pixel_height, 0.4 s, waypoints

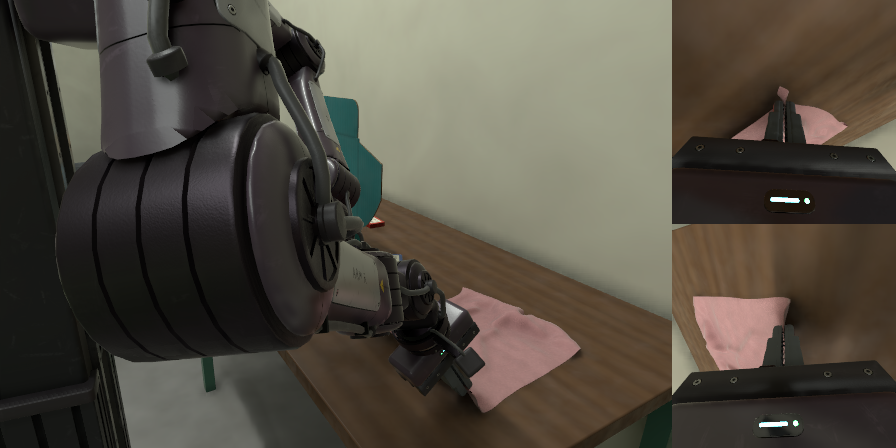R 171 417 525, 49 83 28, -69 56 -45, 2. L 80 414 692, 45 86 24, 19 -35 91, 2. Base. Camera 446, 0 33 94, 100 0 0

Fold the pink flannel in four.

R457387023500500500499 L378321026500500500498 B500500500
